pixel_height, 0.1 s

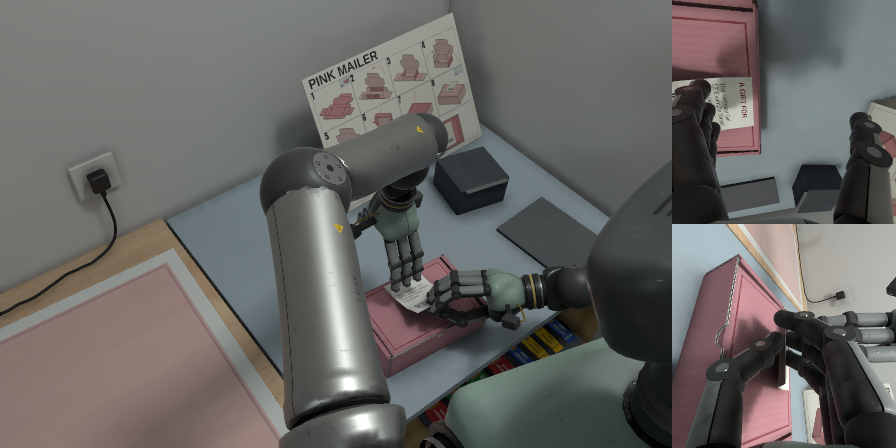R 178 948 675, -97 24 2, -22 -92 32, 0, tips 0 -8 145, 23 0 145, 0 7 146, -23 3 146. L 91 923 779, -7 99 12, -50 -14 86, 126, tips 0 76 145, 23 -74 147, 0 -74 147, -23 -74 147. Base. Camera 1059, 0 74 67, 100 0 0

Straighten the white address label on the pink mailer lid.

R436302110500500500500t500504498i500500500m500495498r500500501 L388250114500500500500t500500500i500501500m500500500r500500500 B500500500
